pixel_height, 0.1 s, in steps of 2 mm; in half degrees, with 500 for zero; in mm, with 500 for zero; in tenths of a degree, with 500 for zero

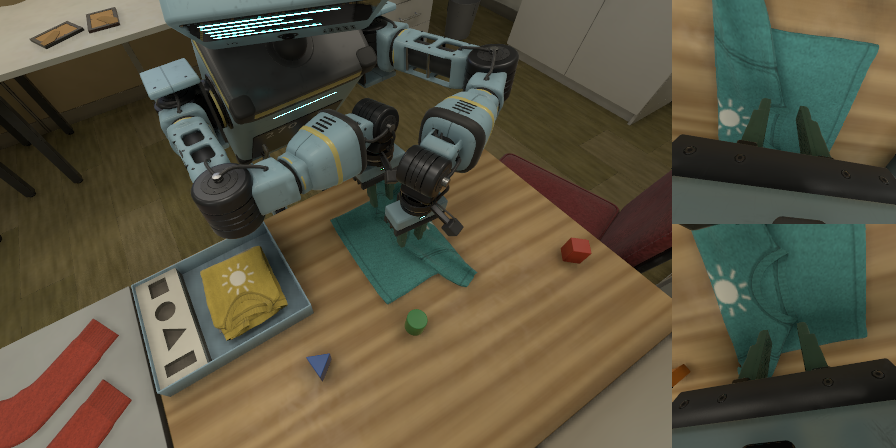R 69 629 496, 10 99 -13, -88 3 -48, 32. L 123 632 386, 1 100 -1, -91 0 -42, 32. Base. Camera 1456, -5 83 56, 100 6 0

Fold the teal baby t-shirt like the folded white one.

R381198414499507501500 L406235412501500500500 B500500500
